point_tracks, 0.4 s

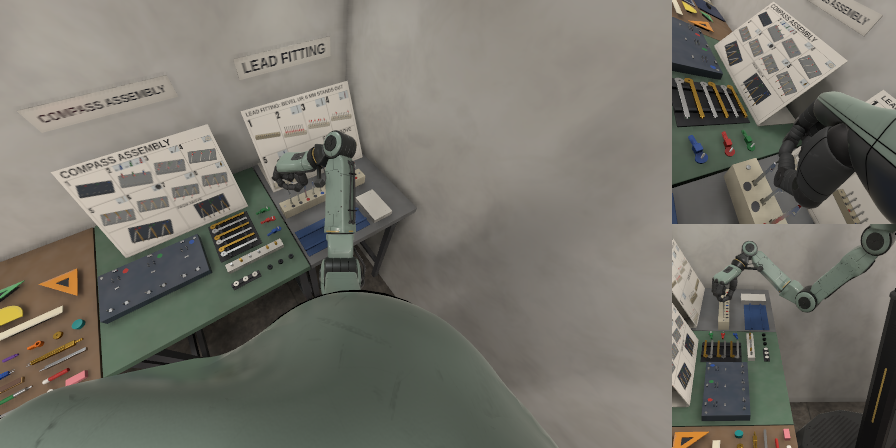R -162 -121 823, -23 51 83, -92 -38 -2, 0, tips 21 50 127, 26 61 130, 8 52 81, -13 48 73. Base. Head 14 56. Camera 1531, 0 -56 -83
0: (290.1, 162.0, 0.723)
1: (290.1, 188.5, 0.823)
2: (284.7, 186.2, 0.823)
3: (0.021, 0.050, 0.127)
4: (0.026, 0.061, 0.130)
5: (0.008, 0.052, 0.081)
6: (-0.013, 0.048, 0.073)
base: (0.000, 0.000, 0.000)
head: (0.250, 0.980)

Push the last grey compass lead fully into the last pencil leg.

0: (290.7, 163.3, 0.728)
1: (290.7, 189.5, 0.827)
2: (285.2, 187.2, 0.827)
3: (0.026, 0.069, 0.115)
4: (0.029, 0.043, 0.117)
5: (0.008, 0.054, 0.077)
6: (-0.013, 0.050, 0.069)
